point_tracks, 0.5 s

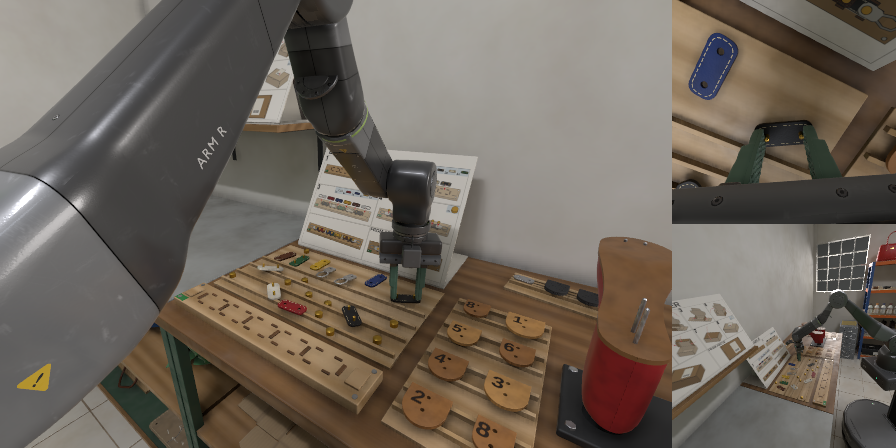R 140 136 651, 1 94 35, 100 2 -9, 38. Base. Camera 381, -1 -94 -35
0: (409.0, 235.6, 0.609)
1: (390.3, 290.5, 0.654)
2: (419.5, 291.7, 0.648)
base: (0.000, 0.000, 0.000)

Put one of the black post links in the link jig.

0: (368.8, 215.1, 0.592)
1: (355.5, 272.4, 0.639)
2: (381.0, 274.2, 0.630)
